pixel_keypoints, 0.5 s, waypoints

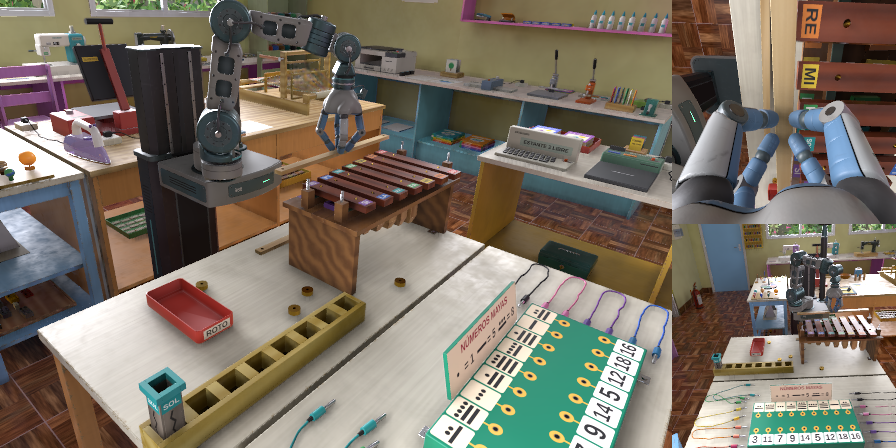R 11 -219 1311, -5 90 44, 12 44 -89, 25, tips 0 -22 155, 22 0 155, 0 22 155, -22 0 155. Base. Camera 642, 5 -90 -44

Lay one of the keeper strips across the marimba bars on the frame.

R530312458525377455528382464t500523486i465500475m500465476r536500475
